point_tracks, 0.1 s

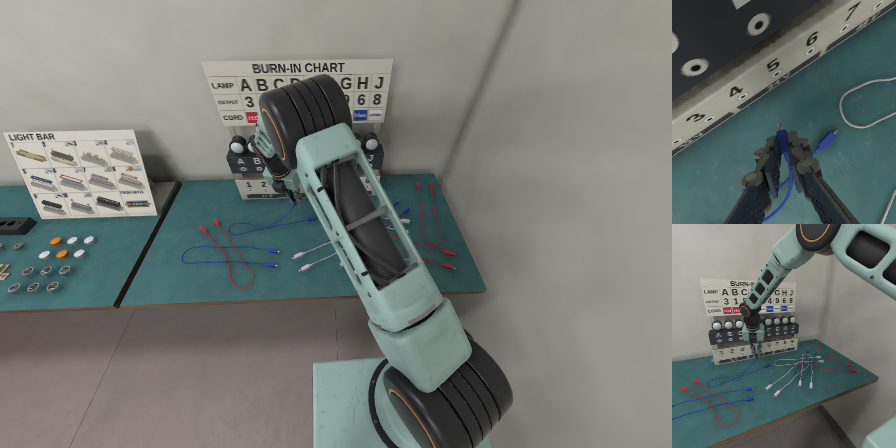R -142 -89 889, 9 37 92, 96 22 -18, 11. Camera 708, 0 -64 -77
0: (285.3, 179.5, 0.779)
1: (290.6, 196.8, 0.892)
2: (298.7, 198.6, 0.887)

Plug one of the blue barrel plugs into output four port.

0: (285.3, 180.8, 0.777)
1: (289.6, 197.5, 0.890)
2: (295.7, 197.8, 0.889)
